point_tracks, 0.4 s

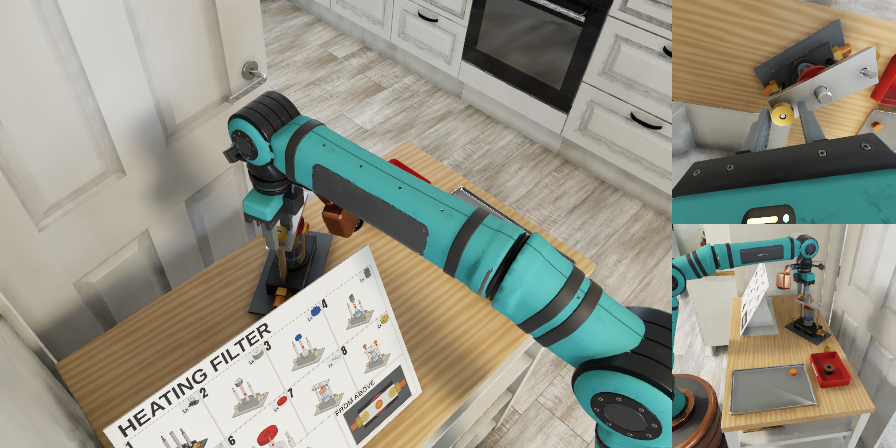R -96 15 927, 0 66 75, 43 -68 60, 38. Camera 893, 0 -66 -75
0: (272.0, 181.2, 0.837)
1: (269.9, 243.8, 0.910)
2: (286.6, 220.3, 0.945)

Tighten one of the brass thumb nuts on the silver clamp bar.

0: (271.5, 181.3, 0.837)
1: (277.5, 245.2, 0.908)
2: (278.6, 219.2, 0.946)
